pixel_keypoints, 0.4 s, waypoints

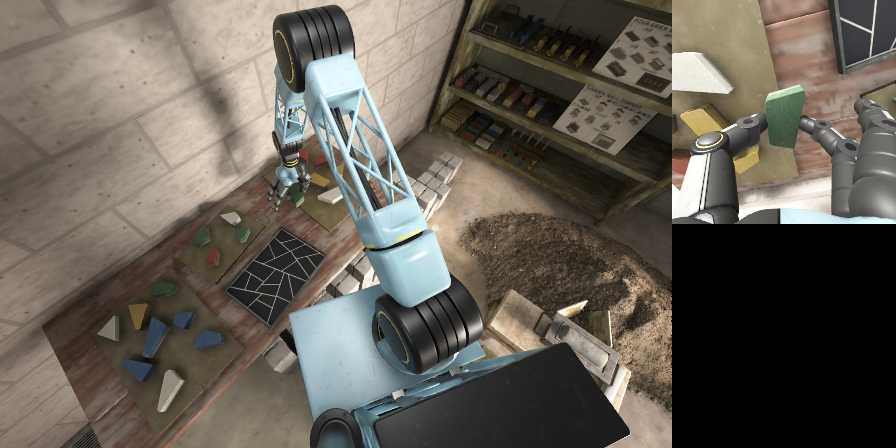R -171 -130 1157, -3 54 84, -85 43 -31, 37, tips 0 -32 176, 30 99 174, 0 28 178, -30 99 174. Base. Camera 1024, 0 -52 -85

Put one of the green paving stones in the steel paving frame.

R445458440454482445445490446t500516495i500495502m500477492r500495502 B500500500
